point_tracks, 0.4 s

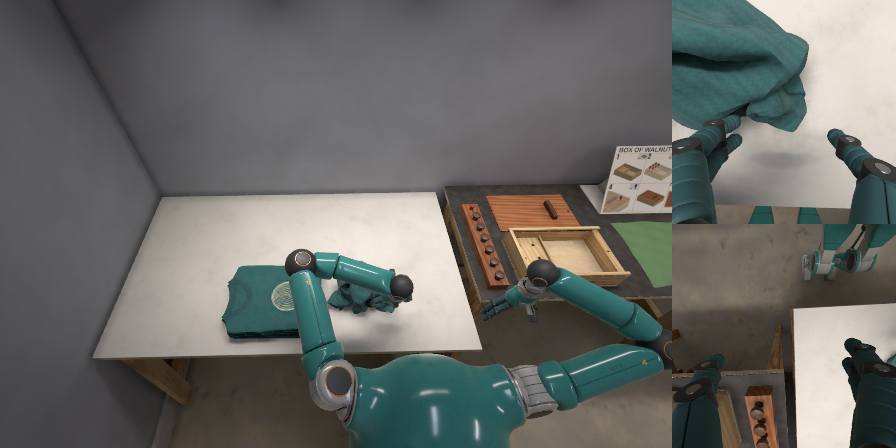R 539 280 1072, 0 65 76, -100 2 -1, 126, tips 0 -75 146, 12 74 147, -12 74 147. L 191 272 1224, 0 37 93, 100 -2 1, 96, tips 0 58 146, 12 -55 147, -12 -55 147. Base. Camera 1201, -1 -65 -76
0: (523.3, 293.7, 0.981)
1: (530.7, 312.1, 1.073)
2: (484.1, 313.0, 1.071)
3: (0.000, -0.075, 0.146)
4: (0.012, 0.074, 0.147)
5: (-0.012, 0.074, 0.147)
10: (394.0, 293.1, 1.112)
11: (404.8, 298.8, 1.224)
12: (372.5, 299.4, 1.223)
13: (0.000, 0.058, 0.146)
14: (0.012, -0.055, 0.147)
15: (-0.012, -0.055, 0.147)
base: (0.000, 0.000, 0.000)

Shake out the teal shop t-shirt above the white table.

0: (523.2, 293.6, 0.981)
1: (530.7, 312.1, 1.073)
2: (484.1, 313.0, 1.071)
10: (391.1, 297.0, 1.158)
11: (401.7, 301.7, 1.271)
12: (370.4, 302.1, 1.270)
13: (0.000, 0.057, 0.146)
14: (0.012, -0.056, 0.146)
15: (-0.012, -0.056, 0.146)
